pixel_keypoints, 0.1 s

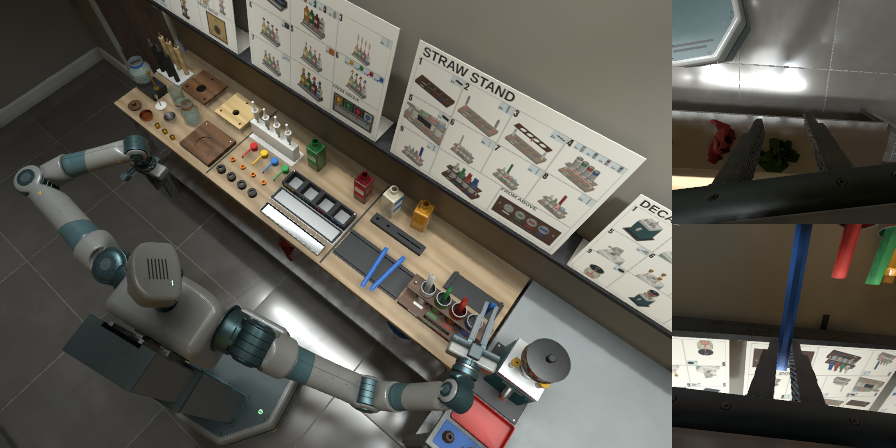R 431 237 1218, 47 -80 37, -88 -41 23, 16. L -652 -130 1657, 2 45 89, -88 -41 22, 55. Base. Camera 1488, -2 -46 -89

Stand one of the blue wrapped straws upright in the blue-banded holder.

R635684522653630523645625520 L317421500322442500337453500 B500500500
